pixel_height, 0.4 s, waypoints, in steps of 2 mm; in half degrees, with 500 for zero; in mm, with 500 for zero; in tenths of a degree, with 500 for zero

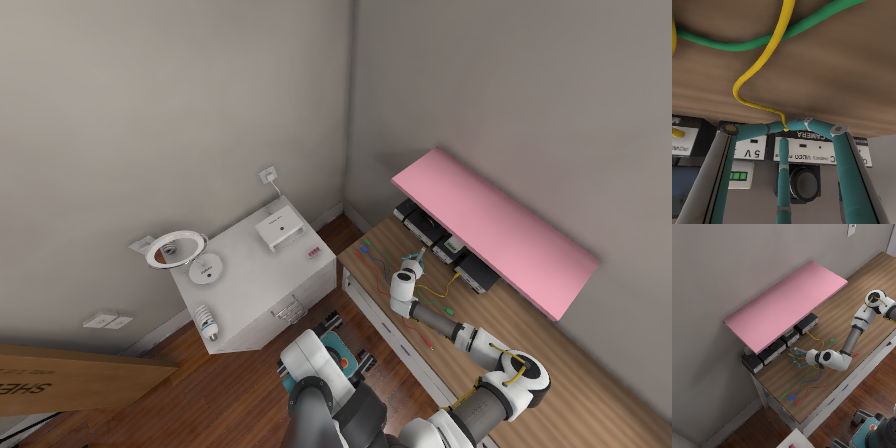R 379 981 353, 51 61 61, -53 -34 78, 14, tips 0 -5 198, 8 7 198, -21 12 200. Base. Camera 1759, 0 88 47, 100 0 0

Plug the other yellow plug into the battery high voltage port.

R437262423498518509486t500506498i494492497m500500500 B500500500
